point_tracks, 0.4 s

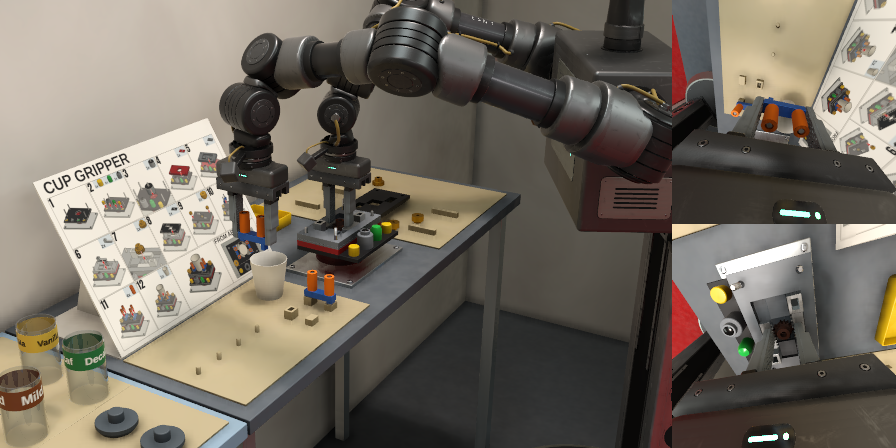R 7 -12 1726, 1 92 38, -86 -19 48, 29. L -133 15 1486, 0 93 38, -85 -20 48, 55. Base. Camera 728, 0 -92 -38
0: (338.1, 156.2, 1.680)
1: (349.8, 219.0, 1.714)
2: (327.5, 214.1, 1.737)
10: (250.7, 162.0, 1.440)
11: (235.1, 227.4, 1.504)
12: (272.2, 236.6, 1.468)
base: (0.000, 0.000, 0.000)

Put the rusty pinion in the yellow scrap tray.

0: (338.1, 156.3, 1.680)
1: (345.4, 218.1, 1.719)
2: (331.7, 215.1, 1.733)
10: (250.8, 161.8, 1.441)
11: (236.7, 227.6, 1.503)
12: (270.8, 236.0, 1.470)
